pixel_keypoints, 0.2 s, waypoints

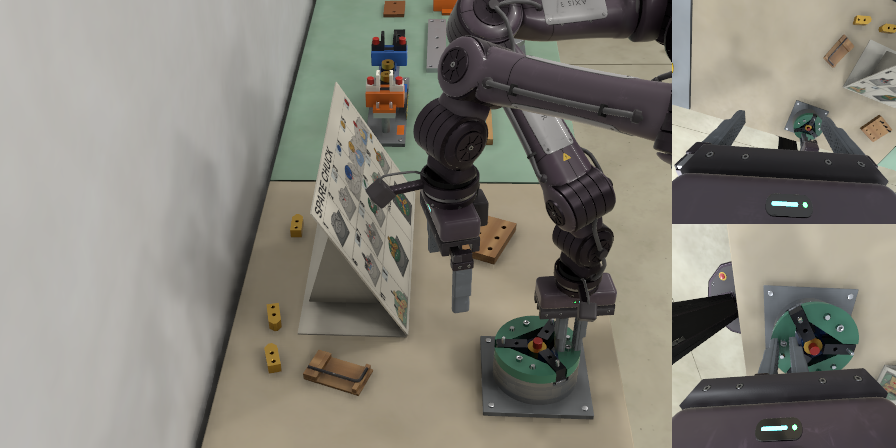R 363 183 1486, 5 79 61, -100 6 1, 15. L 142 61 1215, 6 79 61, -16 -59 79, 110. Base. Camera 1161, -5 -79 -61

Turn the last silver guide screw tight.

R737588501739670503720679497 L612456500 B500500500
